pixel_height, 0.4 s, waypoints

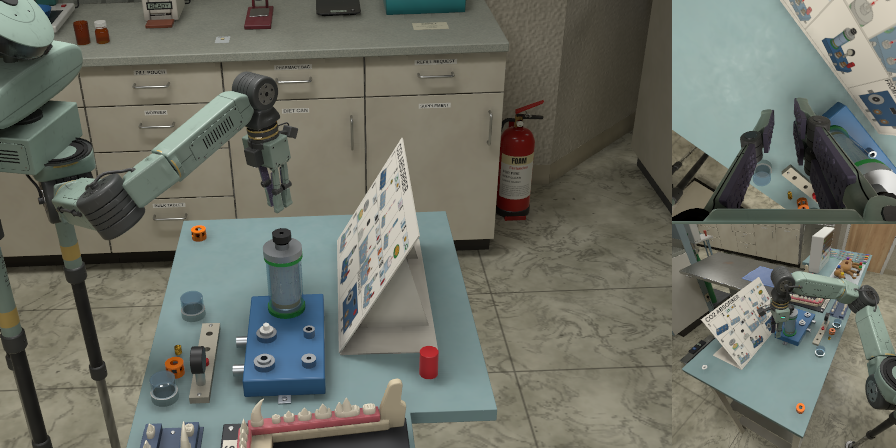R -151 892 1641, 11 99 1, 74 -7 -67, 21. Base. Camera 1090, -2 50 86, 100 3 0

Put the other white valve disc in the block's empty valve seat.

R308175202491437495507 B500500500
